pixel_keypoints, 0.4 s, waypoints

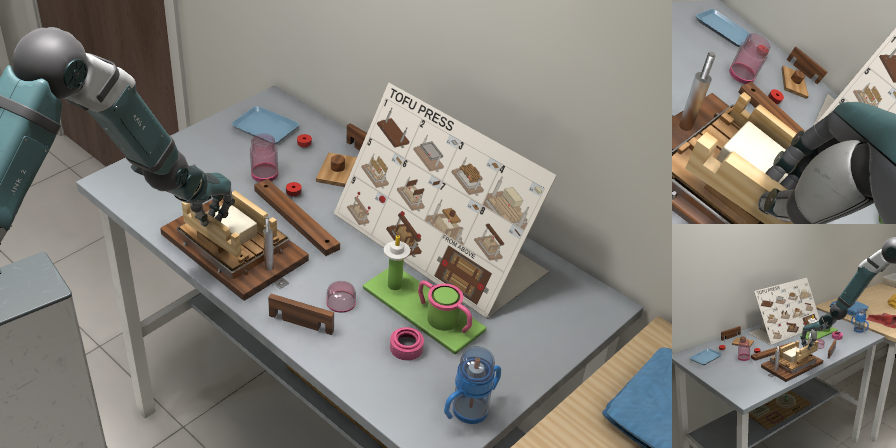R -242 -13 1880, -10 69 72, 69 -47 55, 7, tips 15 37 125, 22 58 125, 4 59 126. Base. Camera 2137, 1 -76 -65

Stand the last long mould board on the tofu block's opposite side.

R374421500369492501378484499t501516495i499490496m500494497 B539499474
